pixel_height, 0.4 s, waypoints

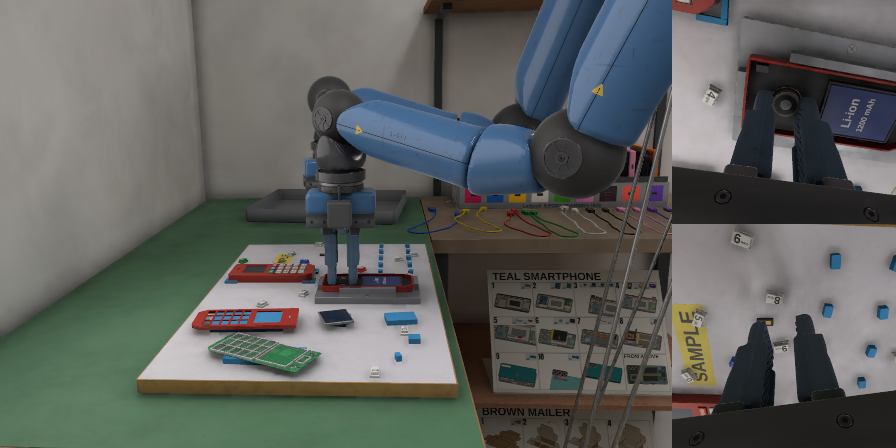R -12 254 1079, 0 100 0, 99 0 14, 20. L 3 273 864, 0 100 0, 100 0 -8, 19. Base. Camera 322, -1 22 97, 100 3 0

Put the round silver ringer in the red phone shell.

R331226067 L342273048500499500515 B500500500
